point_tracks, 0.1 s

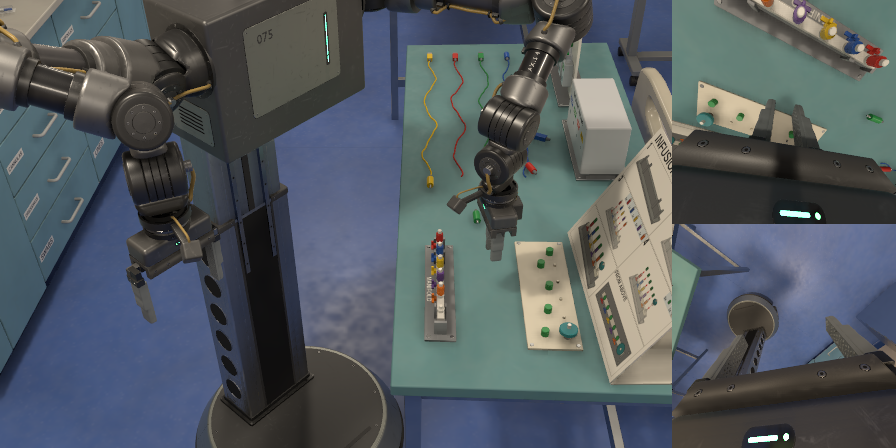R -221 98 1188, 6 78 62, -70 47 -53, 110. L 304 48 1581, 6 78 62, -10 -61 79, 25. Camera 1138, -6 -79 -62
0: (167.0, 225.6, 1.114)
1: (217.4, 268.0, 1.222)
2: (145.2, 314.2, 1.153)
10: (496.6, 198.1, 1.507)
11: (489.8, 240.9, 1.598)
12: (495.7, 255.6, 1.563)

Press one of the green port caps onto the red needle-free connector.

0: (166.4, 225.8, 1.114)
1: (216.8, 268.3, 1.222)
2: (144.5, 314.4, 1.153)
10: (521.7, 189.5, 1.528)
11: (512.0, 232.4, 1.619)
12: (521.4, 246.2, 1.585)
